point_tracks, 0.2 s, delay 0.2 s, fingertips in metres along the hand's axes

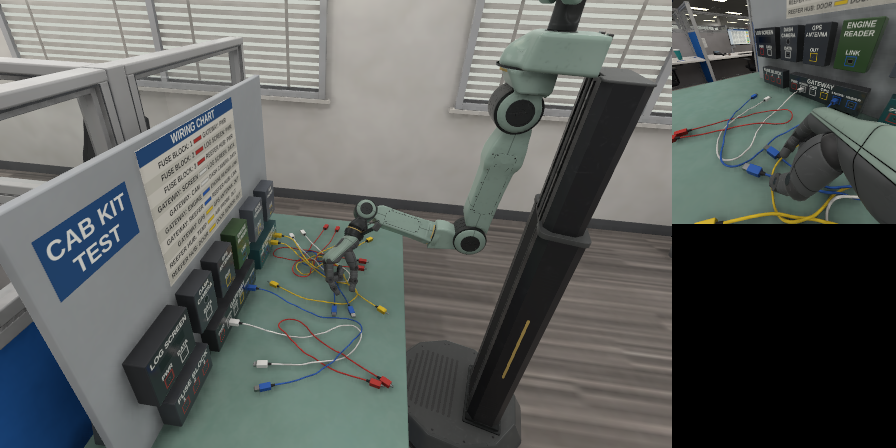R 25 201 1127, 17 99 -2, -94 15 -31, 16, tips 20 31 149, 20 81 150, 8 52 89, -14 49 80. Base. Camera 816, 4 -85 -53
0: (336.5, 249.3, 1.130)
1: (348.2, 286.0, 1.133)
2: (337.5, 288.4, 1.122)
3 thumb: (0.020, 0.031, 0.149)
4 index: (0.020, 0.081, 0.150)
5 middle: (0.008, 0.052, 0.089)
6 ring: (-0.014, 0.049, 0.080)
base: (0.000, 0.000, 0.000)

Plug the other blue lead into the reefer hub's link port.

0: (345.0, 260.8, 1.095)
1: (355.4, 298.9, 1.101)
2: (344.1, 301.0, 1.091)
5 middle: (0.007, 0.052, 0.089)
